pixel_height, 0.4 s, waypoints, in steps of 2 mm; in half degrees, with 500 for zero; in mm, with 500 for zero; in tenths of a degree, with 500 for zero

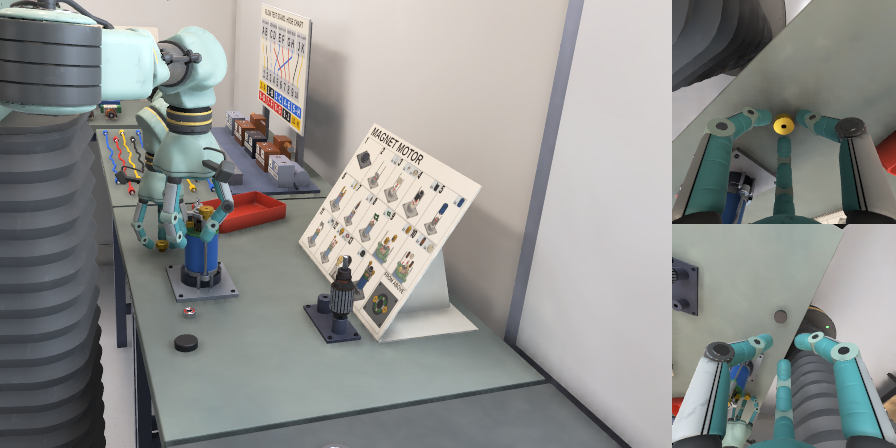R -178 377 913, 0 100 0, -98 0 -20, 30, tips 0 -23 147, 20 11 147, -19 11 146. L -305 552 1288, 0 100 0, -20 0 98, 34, tips 0 25 147, 21 -12 147, -22 -12 147. Base. Camera 1378, 3 36 93, 100 -8 0

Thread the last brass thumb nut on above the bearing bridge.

R188232500500500500501t500501499i500500500m501500500 L161240411500500500495t500496500i497502500m504502500 B500500500
